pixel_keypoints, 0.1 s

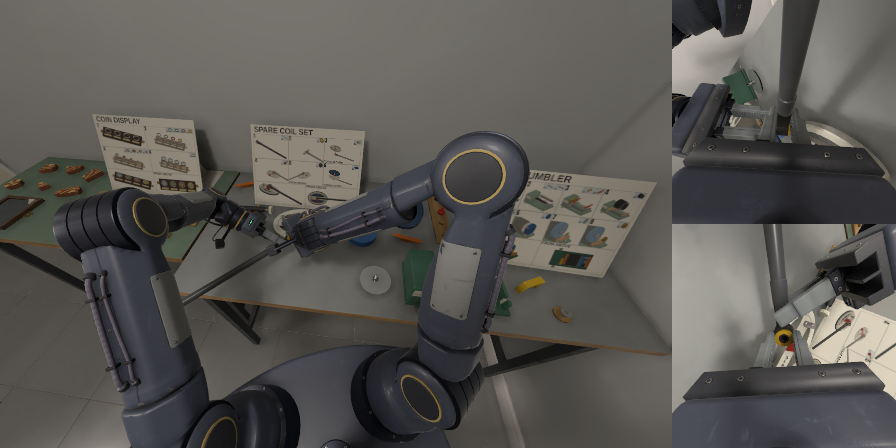R -134 42 687, -41 11 91, -48 -87 -11, 25. L -170 57 691, 80 52 31, -44 13 89, 17. Base. Camera 650, 0 -65 -76

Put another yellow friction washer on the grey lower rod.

R465515514457523510454514514 L410495496445527482446526503 B500500500
